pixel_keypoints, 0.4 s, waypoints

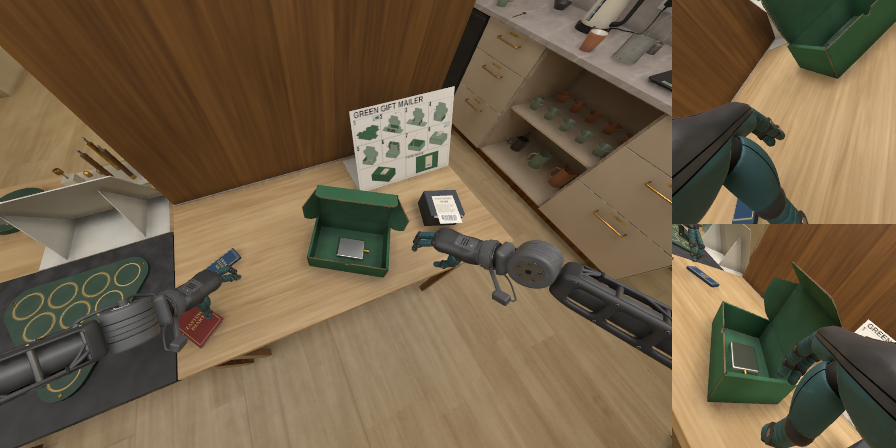R 246 83 602, -20 35 92, -75 -66 9, 55, tips 15 12 125, 24 82 125, 7 82 126, -10 40 66. L -312 194 617, 0 47 88, -41 80 -43, 96, tips 15 12 123, 23 -106 124, 6 -107 125, -10 -41 66. Base. Head 0 60. Camera 1505, 0 -50 -87

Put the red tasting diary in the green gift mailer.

R621526500600557500580532499t500500500m500500500r500500500 L313630471329670477361609475t500501500i501499500r500500500 E500500
